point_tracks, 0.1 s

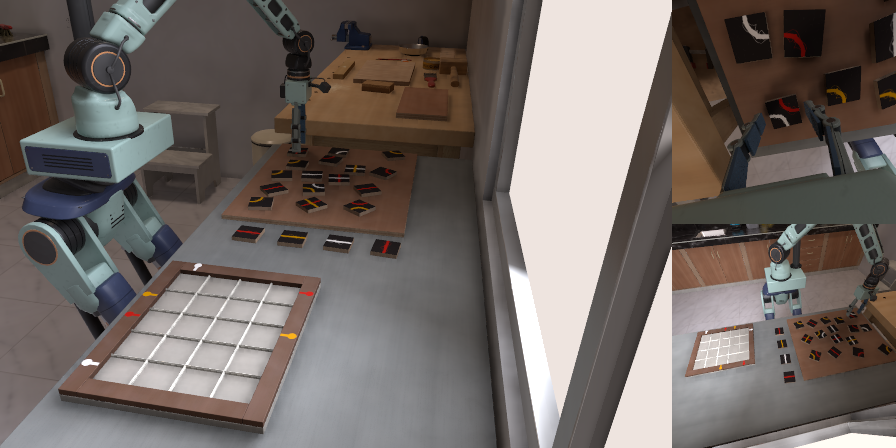R -109 -244 1623, -2 89 45, -12 44 -89, 70. Base. Camera 573, 2 -89 -45
0: (297.7, 99.5, 1.570)
1: (300.7, 135.4, 1.664)
2: (295.1, 144.9, 1.583)
base: (0.000, 0.000, 0.000)

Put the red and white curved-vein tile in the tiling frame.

0: (296.9, 103.4, 1.576)
1: (299.9, 138.9, 1.670)
2: (294.3, 148.6, 1.590)
